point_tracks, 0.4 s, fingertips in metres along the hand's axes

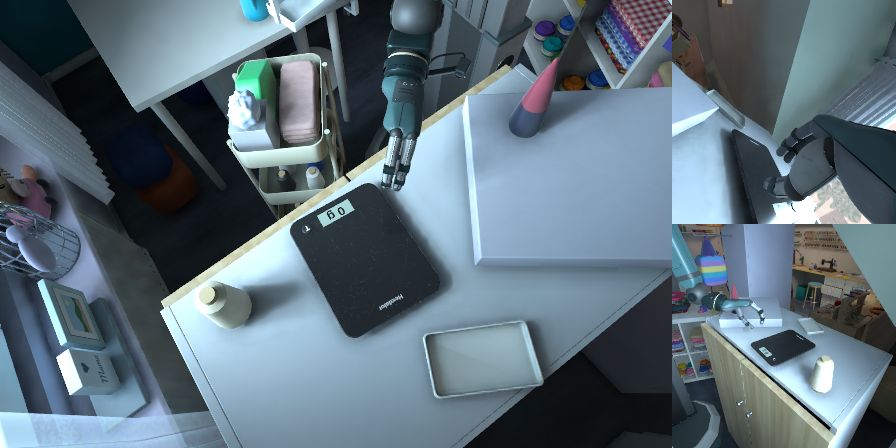R 92 -77 627, -10 82 57, -19 55 -82, 34, tips 15 22 125, 21 71 126, 4 71 125. Camera 1760, -12 -38 -92
0: (411.0, 95.4, 0.559)
1: (395.8, 165.5, 0.649)
2: (393.3, 181.1, 0.605)
3 thumb: (0.015, 0.022, 0.125)
4 index: (0.021, 0.071, 0.126)
5 middle: (0.004, 0.071, 0.125)

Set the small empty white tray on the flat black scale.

0: (441.5, 152.7, 0.508)
1: (424.4, 214.4, 0.606)
2: (426.1, 238.4, 0.565)
3 thumb: (0.015, 0.023, 0.124)
